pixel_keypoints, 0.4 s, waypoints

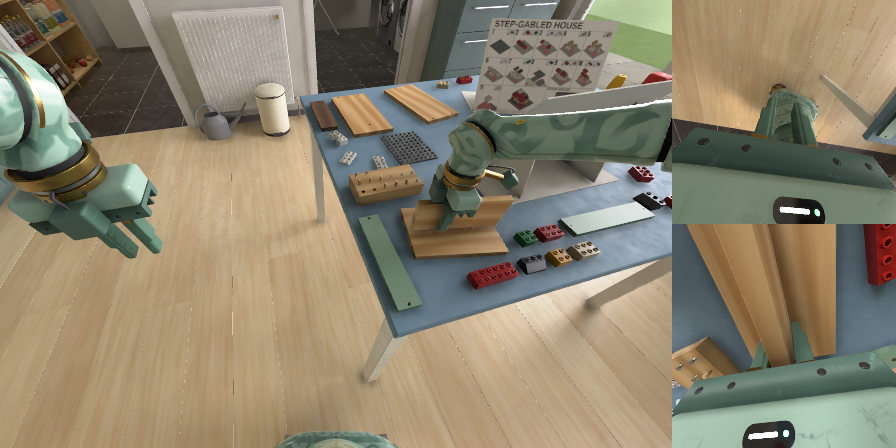R 239 -8 577, 2 63 77, 6 77 -63, 22. L -280 32 363, 0 63 77, 97 -20 16, 22. Base. Head 0 50. Camera 481, 0 -64 -77

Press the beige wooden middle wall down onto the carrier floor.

R674431508638482504646502503 L241437500323527500290536500 B500500500
